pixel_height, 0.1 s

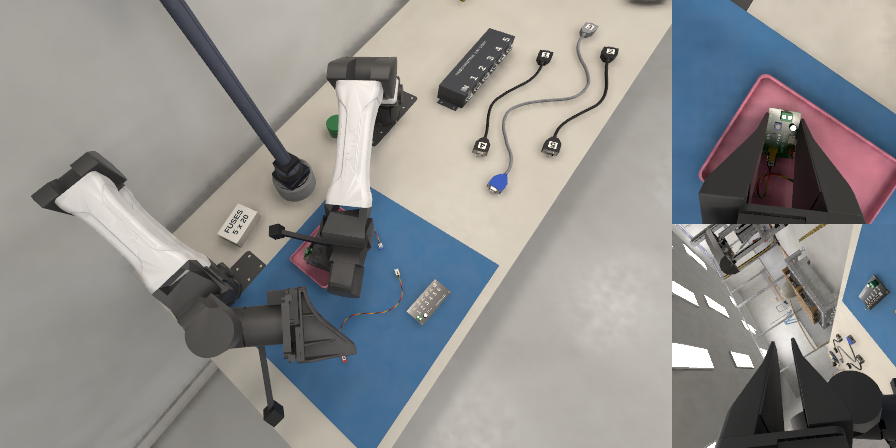R -62 522 49, 98 20 9, -22 93 31, 15. L -161 683 265, -41 90 14, 32 -1 95, 29. Camera 701, -13 89 43, 99 15 0

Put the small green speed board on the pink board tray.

R347348178500500500500 L309252018500500500512
